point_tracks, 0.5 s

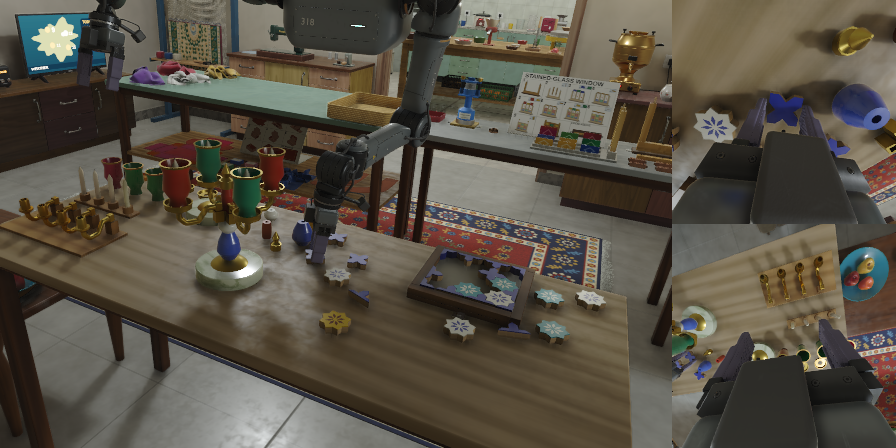R -562 -333 1229, -19 97 14, -86 -23 45, 94. L -46 65 1235, -21 89 40, -10 -42 90, 49. Base. Camera 605, 6 -91 -42
0: (102.9, 29.6, 1.212)
1: (112.9, 84.5, 1.204)
2: (81.1, 79.2, 1.255)
10: (325.7, 204.5, 1.187)
11: (314.6, 243.8, 1.266)
12: (316.4, 257.6, 1.203)
base: (0.000, 0.000, 0.000)

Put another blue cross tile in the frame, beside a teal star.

0: (103.1, 29.6, 1.212)
1: (113.1, 84.5, 1.204)
2: (81.3, 79.2, 1.255)
10: (326.6, 199.4, 1.182)
11: (315.5, 240.2, 1.256)
12: (317.1, 251.7, 1.203)
base: (0.000, 0.000, -0.001)
